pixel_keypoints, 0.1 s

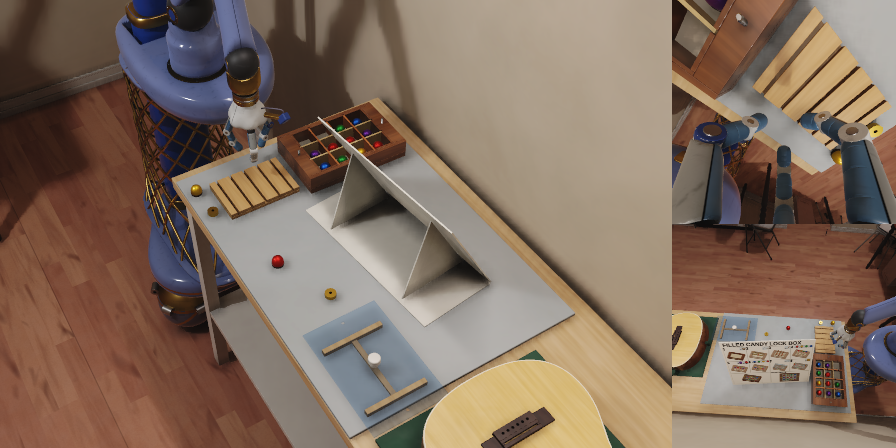R -202 -181 2013, 0 68 74, -73 50 -46, 44, tips 0 -30 146, 26 15 147, -26 15 147. Base. Camera 1441, 0 -68 -73

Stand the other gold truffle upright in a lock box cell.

R391342494406389495385410492t500500500i499500500m500500500 B500500500
